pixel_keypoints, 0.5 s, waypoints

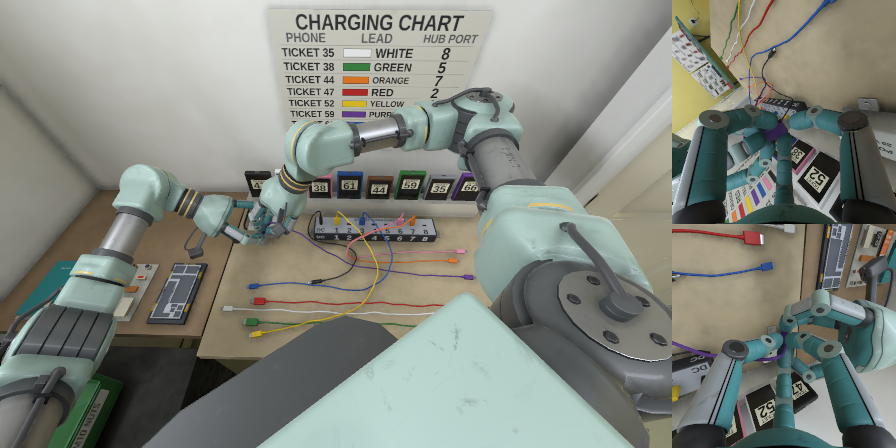R -156 4 587, -51 54 67, -74 -68 -1, 6, tips 0 -10 147, 9 5 147, -11 6 146. L -170 25 613, 79 40 46, -61 49 62, 17, tips 0 15 132, 15 -8 132, -15 -8 132. Base. Head -33 50. Camera 599, 0 -64 -77

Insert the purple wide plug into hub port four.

R450452500433505500427496500t500510496i488494494m511494495 L376482499425518493429512508t500500499i494501497m506501497 B500500501 E500500
